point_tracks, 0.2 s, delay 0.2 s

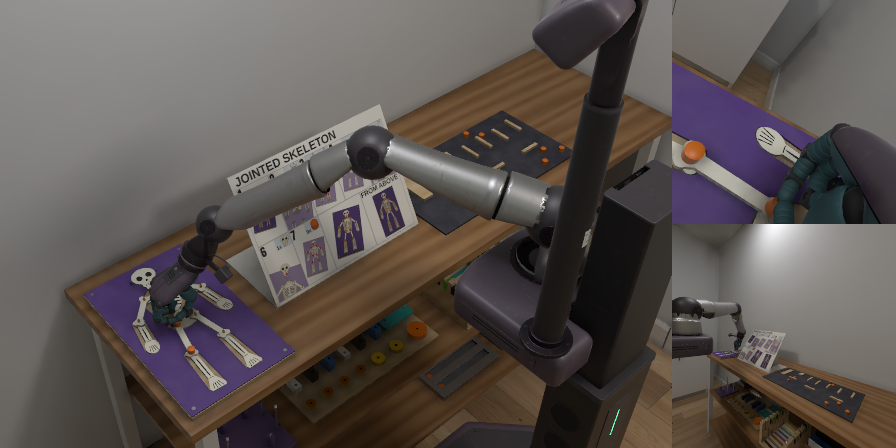R -329 201 1780, 0 75 66, -88 32 -36, 0, tips 17 40 107, 19 52 108, 7 44 74, -10 40 66, -22 39 60. Base. Camera 1364, 0 -75 -66
0: (167.5, 279.3, 1.700)
1: (179.5, 318.8, 1.783)
2: (170.4, 322.3, 1.776)
3: (0.017, 0.040, 0.107)
4: (0.019, 0.052, 0.108)
5: (0.007, 0.044, 0.074)
6: (-0.010, 0.040, 0.066)
7: (-0.022, 0.039, 0.060)
base: (0.000, 0.000, 0.000)

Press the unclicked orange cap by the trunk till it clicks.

0: (170.0, 286.6, 1.715)
1: (181.8, 325.4, 1.798)
2: (172.6, 329.0, 1.790)
3: (0.020, 0.060, 0.093)
4: (0.023, 0.033, 0.094)
5: (0.007, 0.044, 0.070)
6: (-0.010, 0.040, 0.062)
7: (-0.021, 0.039, 0.056)
